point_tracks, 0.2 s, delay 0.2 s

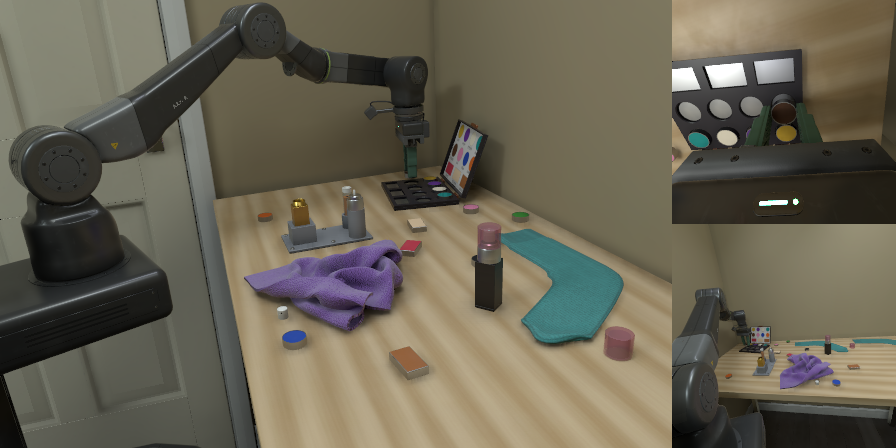R 177 -128 1344, 8 94 34, -7 -34 94, 31. Base. Camera 391, -8 -94 -34
0: (407.6, 118.5, 1.303)
1: (411.7, 171.8, 1.320)
2: (407.6, 166.5, 1.367)
base: (0.000, 0.000, 0.000)

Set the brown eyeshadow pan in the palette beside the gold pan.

0: (407.7, 121.1, 1.304)
1: (411.7, 174.0, 1.323)
2: (407.9, 169.1, 1.367)
